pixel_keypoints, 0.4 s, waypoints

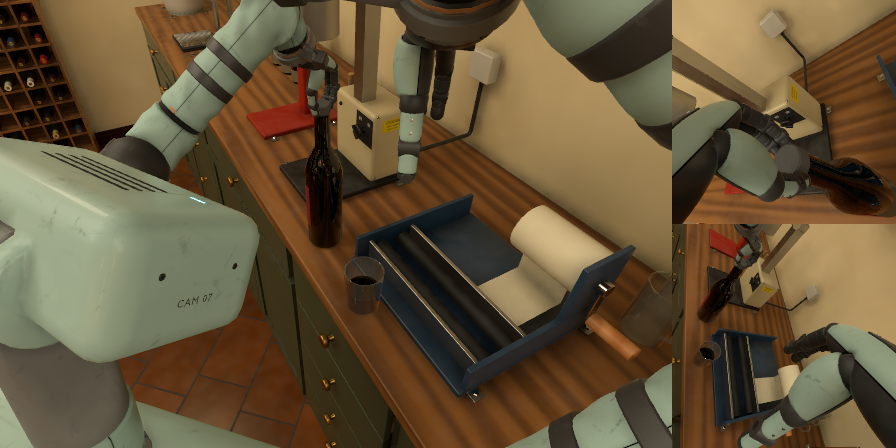R 64 -69 334, 0 75 66, 29 -63 72, 81, tips 13 -10 103, 18 89 104, 3 90 105. L -24 -206 757, 0 75 66, -53 56 -64, 24, tips 12 -20 104, 18 -57 105, 3 -56 105. Camera 646, -1 -75 -66

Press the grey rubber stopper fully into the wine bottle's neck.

R605117498570417499589323499 L484230512481339518490329504t502475491i499516494m501508497
